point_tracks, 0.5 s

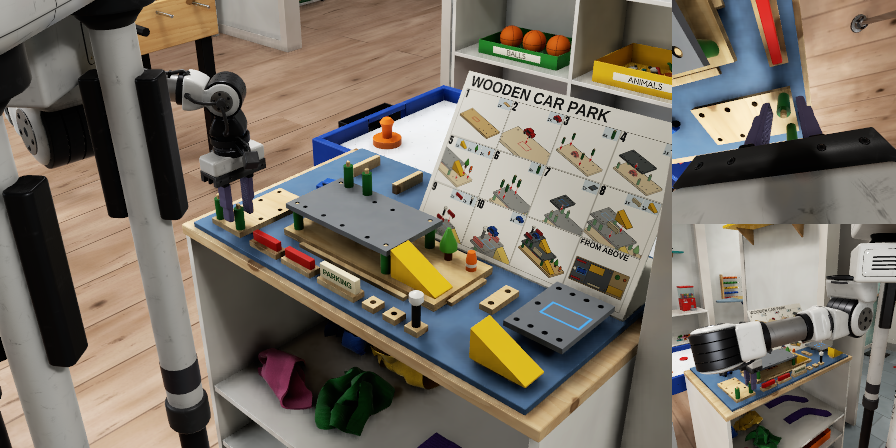R -179 -25 1487, 4 87 49, -72 36 -59, 34. Base. Camera 757, -4 -87 -49
0: (230.5, 149.3, 1.429)
1: (249.0, 204.2, 1.503)
2: (225.7, 214.5, 1.472)
base: (0.000, 0.000, 0.000)

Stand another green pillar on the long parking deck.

0: (231.3, 155.5, 1.435)
1: (242.5, 213.0, 1.499)
2: (233.9, 216.9, 1.487)
